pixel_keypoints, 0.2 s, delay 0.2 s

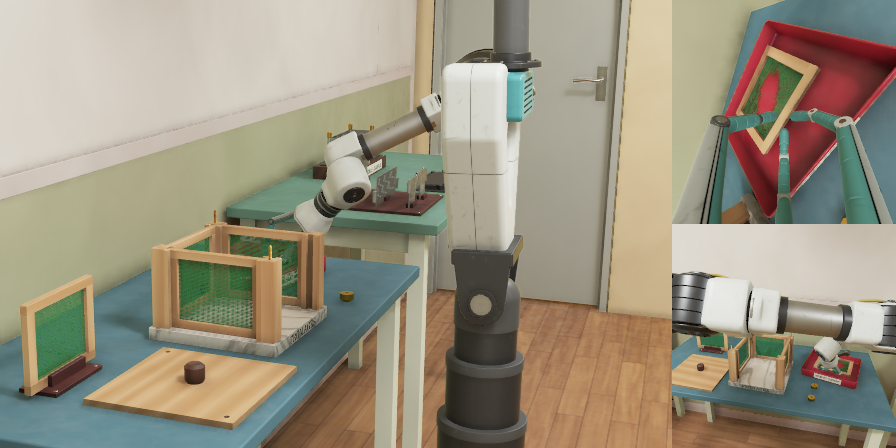R -149 86 2320, -61 60 52, 59 78 -21, 23, tips 0 -18 200, 15 9 199, -15 9 200. Base. Camera 1407, 2 -97 -22

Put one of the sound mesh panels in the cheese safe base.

R469446482432488482446513481t500497500i503502500m497502500 B500500500
